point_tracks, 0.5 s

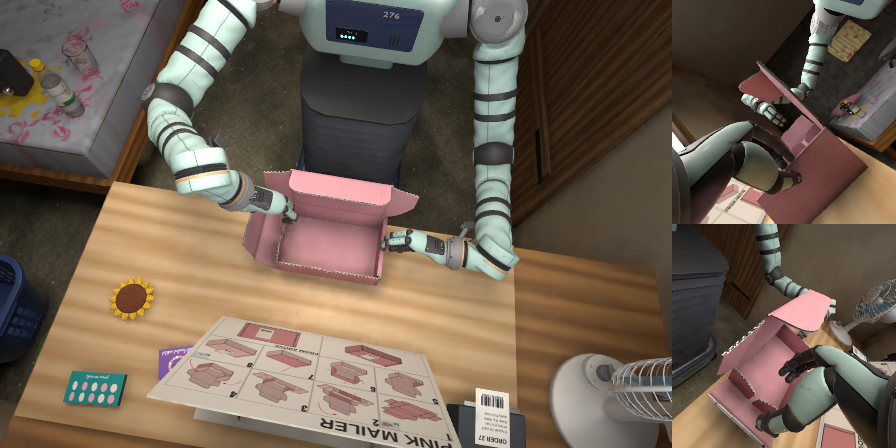R -125 -22 760, -15 27 95, 98 19 10, 52, tips 13 5 104, 18 69 105, 3 70 105. L 112 46 828, -71 18 68, 68 39 62, 12, tips 13 -27 105, 18 -52 105, 3 -52 105. Base. Camera 1600, 5 -39 -92
0: (268.6, 189.4, 0.646)
1: (250.6, 207.9, 0.756)
2: (288.1, 215.0, 0.763)
3: (0.013, 0.005, 0.104)
4: (0.018, 0.069, 0.105)
5: (0.003, 0.070, 0.105)
10: (440.3, 236.0, 0.746)
11: (393.4, 247.9, 0.838)
12: (384.1, 242.4, 0.818)
13: (0.013, -0.027, 0.105)
14: (0.018, -0.052, 0.105)
15: (0.003, -0.052, 0.105)
base: (0.000, 0.000, 0.000)

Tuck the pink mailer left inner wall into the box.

0: (198.0, 179.9, 0.683)
1: (215.0, 210.5, 0.798)
2: (245.5, 211.8, 0.780)
3: (0.013, 0.009, 0.104)
5: (0.004, 0.070, 0.105)
10: (436.2, 237.9, 0.754)
11: (389.5, 248.3, 0.844)
12: (383.5, 245.1, 0.832)
14: (0.018, -0.051, 0.105)
15: (0.004, -0.041, 0.102)
